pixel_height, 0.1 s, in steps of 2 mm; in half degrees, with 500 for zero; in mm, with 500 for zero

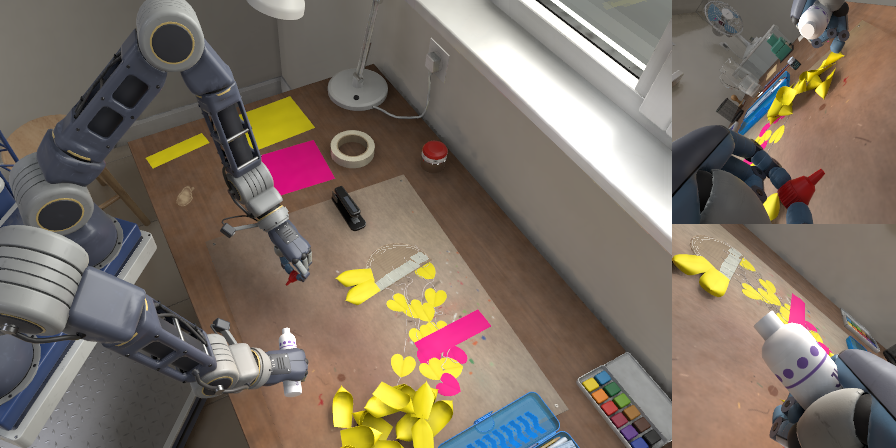R -78 986 424, 6 98 17, 97 -10 21, 0, tips 11 47 94, 17 31 64, 5 29 62, -8 24 57. L -78 987 625, 15 96 -25, -67 29 68, 8, tips 15 -24 91, 15 -52 92, 6 -37 53, -8 -36 47. Camera 1794, 0 79 61, 100 0 0

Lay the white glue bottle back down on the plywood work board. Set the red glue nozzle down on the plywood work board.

R292374394489498500500t503516490i500498494m500500494r500501497 L297279392506503498492t500491496i503510494m500500500r500500500
